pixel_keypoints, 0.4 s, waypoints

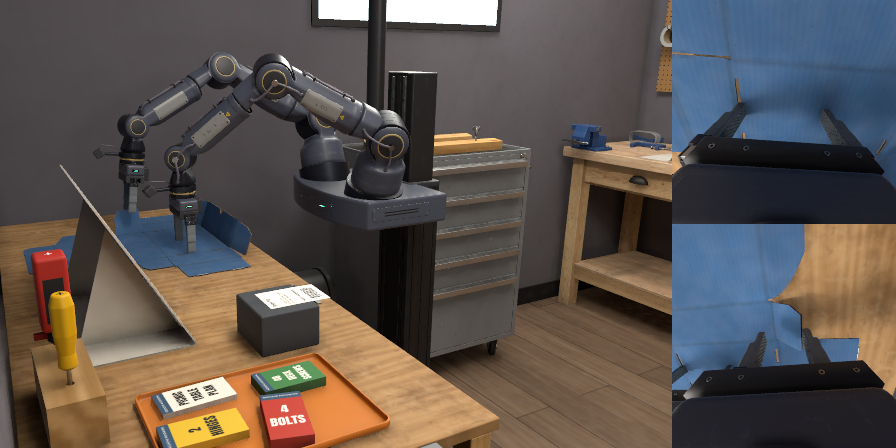R -577 -48 1747, -9 98 15, -49 -17 85, 52. L -396 46 1639, -1 97 26, -47 -23 85, 110. Base. Camera 494, 1 -96 -26

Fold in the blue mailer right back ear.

R301415464303484464298479461 L348465504344524504358542500 B500500501
